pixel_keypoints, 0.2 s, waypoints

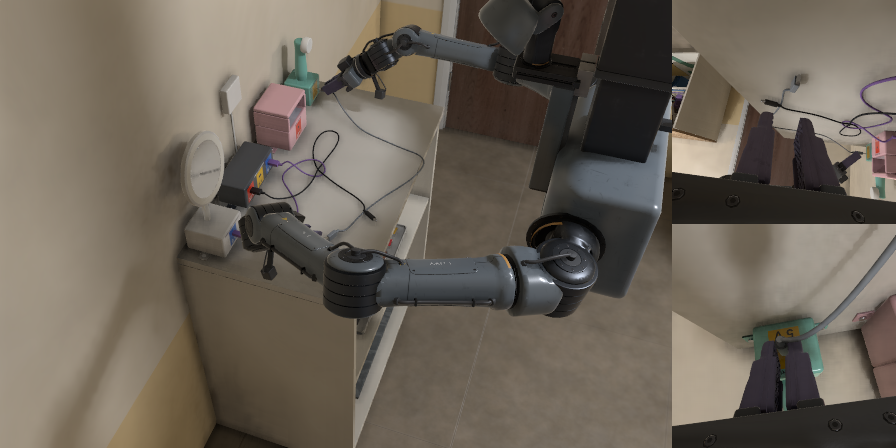R -19 -384 2146, -69 29 66, -34 68 -65, 10. L -57 22 1689, 47 3 88, -79 -44 43, 22. Base. Camera 1345, -1 -69 -73

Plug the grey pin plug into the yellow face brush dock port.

R523268500493292498491298502 L445511500466507500481519500 B501500500
